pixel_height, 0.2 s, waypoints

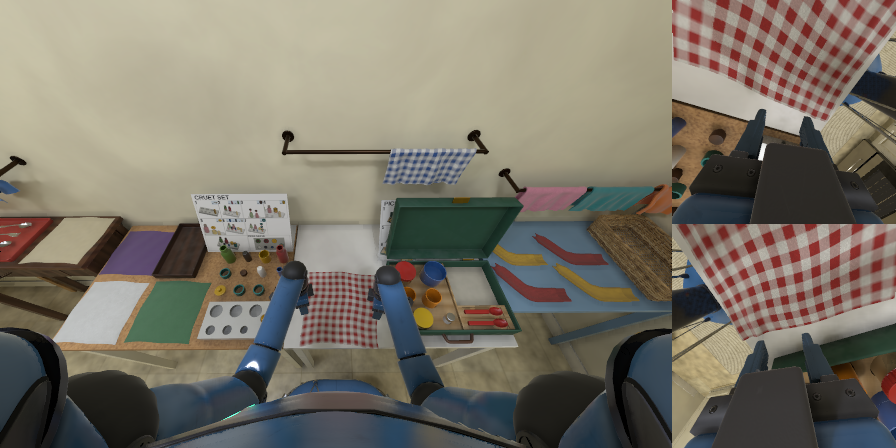R 157 867 277, -1 99 -11, 23 11 97, 50. L -126 868 294, 2 99 -11, 24 -11 -96, 50. Base. Head 0 50. Camera 961, 0 78 62, 100 0 0

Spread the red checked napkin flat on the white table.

R374305082511478500500 L304301080510522500500 B500500500 E499500
